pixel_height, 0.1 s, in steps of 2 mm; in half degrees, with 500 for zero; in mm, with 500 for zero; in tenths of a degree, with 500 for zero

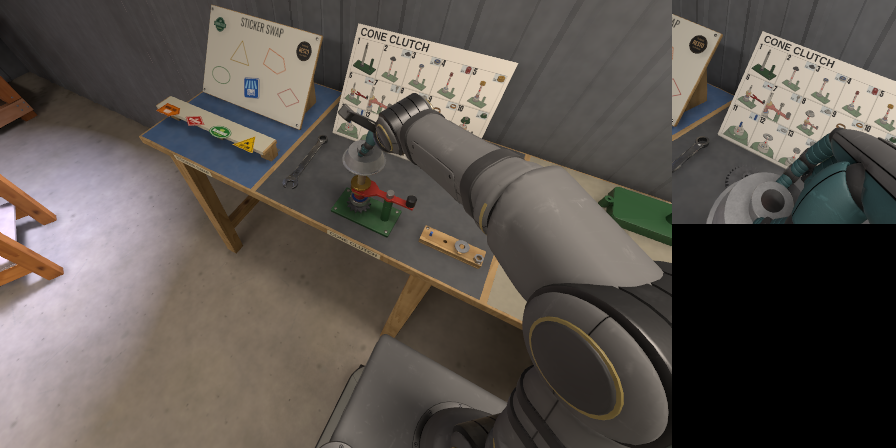R 64 421 472, -40 89 23, 50 0 87, 17, tips 12 18 104, 12 59 105, 5 38 52. Base. Camera 1459, 0 83 55, 100 0 0

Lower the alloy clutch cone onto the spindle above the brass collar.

R365154507500500500485t502517496i503483495m500500500 B500500500
